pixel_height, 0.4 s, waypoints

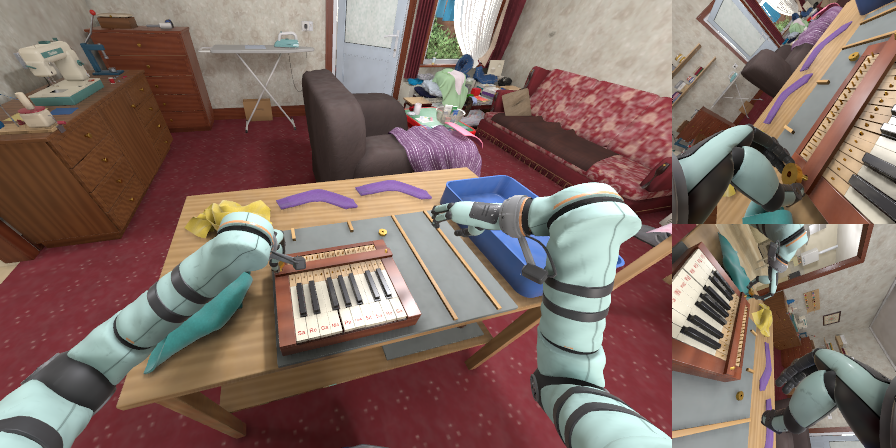R 236 331 348, 0 86 51, -88 -23 40, 31, tips 11 14 104, 17 58 105, 3 58 105. L -113 438 337, 0 100 3, 3 3 -100, 20, tips 12 -18 103, 18 -49 104, 3 -51 104. Base. Head -12 33. Camera 548, 2 69 73, 100 -4 0

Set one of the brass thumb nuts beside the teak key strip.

R446226217500500500501t500500500i500500500m500500500 L278260108499500500485t501492499i499507498m500500500 B500500500 E501500
